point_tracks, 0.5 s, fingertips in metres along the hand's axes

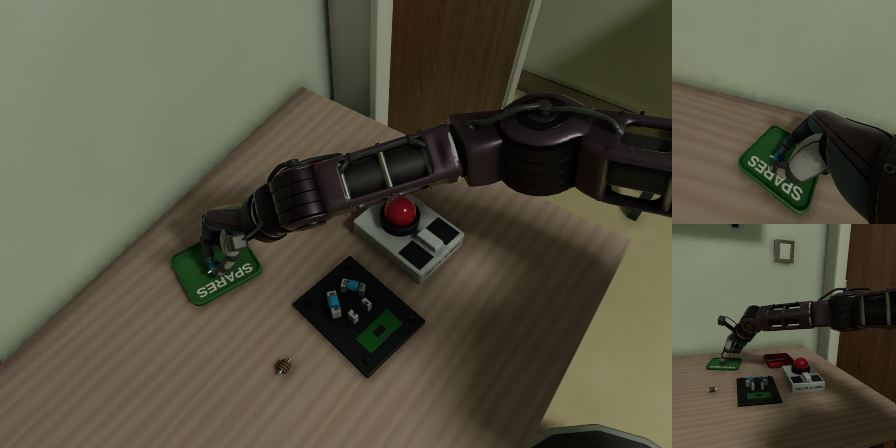R -165 54 744, -30 78 55, -68 -58 45, 3, tips 13 28 104, 13 48 105, 6 37 53, -8 35 48, -18 34 44. Base. Camera 664, -4 -57 -82
0: (231.4, 191.5, 0.679)
1: (218.7, 267.9, 0.739)
2: (209.1, 257.8, 0.749)
3 thumb: (0.013, 0.028, 0.104)
4 index: (0.013, 0.048, 0.105)
5 middle: (0.006, 0.037, 0.053)
6 ring: (-0.008, 0.035, 0.048)
7 little: (-0.018, 0.034, 0.044)
base: (0.000, 0.000, 0.000)

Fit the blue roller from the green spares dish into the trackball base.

0: (278.0, 186.3, 0.642)
1: (260.2, 266.8, 0.704)
2: (250.4, 257.2, 0.713)
3 thumb: (0.014, 0.043, 0.099)
4 index: (0.016, 0.035, 0.099)
6 ring: (-0.009, 0.036, 0.047)
7 little: (-0.018, 0.035, 0.043)
